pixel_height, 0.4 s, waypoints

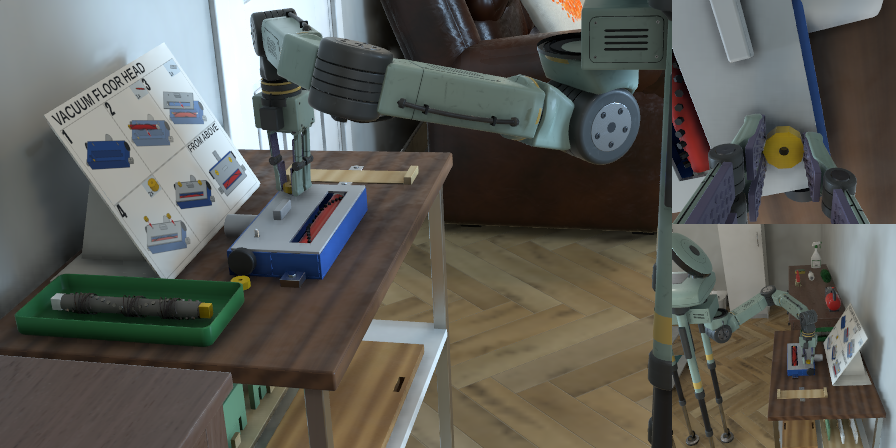R -123 628 1719, 1 100 0, -87 1 48, 25. Base. Camera 696, -3 38 92, 100 8 0

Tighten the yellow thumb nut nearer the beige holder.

R290179068500535501475 B500500500
